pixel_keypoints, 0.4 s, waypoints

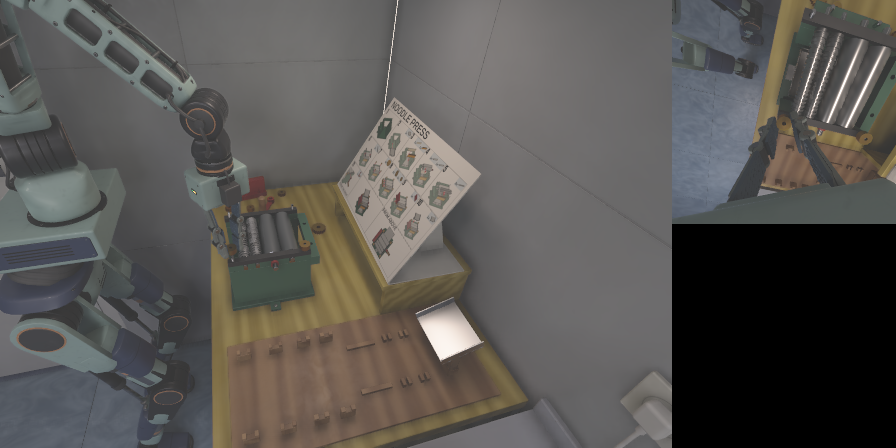R -223 42 751, -4 78 62, 70 -42 58, 23. Base. Camera 700, 4 -79 -62

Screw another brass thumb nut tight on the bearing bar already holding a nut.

R385463504388537509401528499 B500500500
